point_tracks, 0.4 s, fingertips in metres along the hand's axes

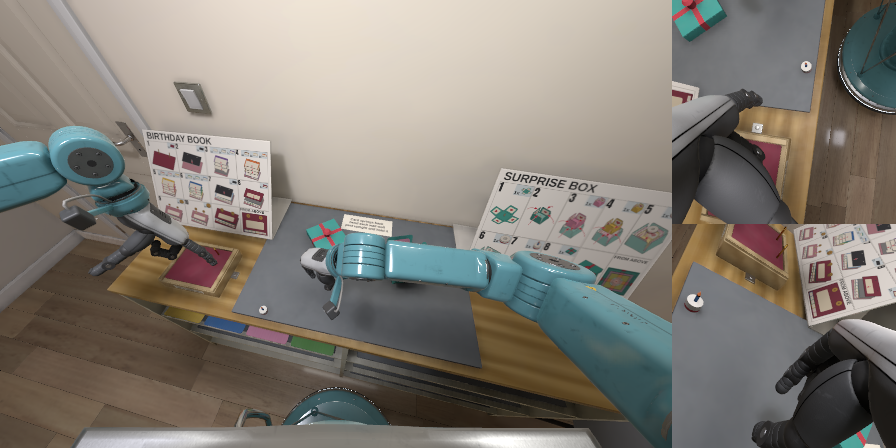R -39 136 543, 4 64 77, -77 -48 43, 19, tips 15 24 124, 15 71 126, 6 43 74. L -349 89 433, -45 85 29, -66 -9 -75, 96, tips 17 31 114, 27 -143 97, 5 -40 64. Base. Head 0 50. Camera 594, 0 -64 -77
0: (313.4, 252.8, 0.450)
1: (324.8, 284.0, 0.535)
2: (313.0, 274.6, 0.551)
3 thumb: (0.015, 0.024, 0.124)
4 index: (0.015, 0.071, 0.126)
5 middle: (0.006, 0.043, 0.074)
10: (168.7, 215.8, 0.398)
11: (112.3, 270.9, 0.390)
12: (188.8, 267.2, 0.476)
13 thumb: (0.017, 0.031, 0.114)
14 index: (0.027, -0.143, 0.097)
15 middle: (0.005, -0.040, 0.064)
base: (0.000, 0.000, 0.000)
head: (0.001, 0.881)

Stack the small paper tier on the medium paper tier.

0: (266.6, 268.5, 0.439)
1: (284.8, 298.6, 0.522)
2: (274.4, 288.4, 0.539)
5 middle: (0.006, 0.044, 0.074)
10: (168.6, 215.7, 0.398)
11: (112.5, 270.9, 0.390)
12: (188.7, 267.2, 0.476)
13 thumb: (0.018, 0.032, 0.114)
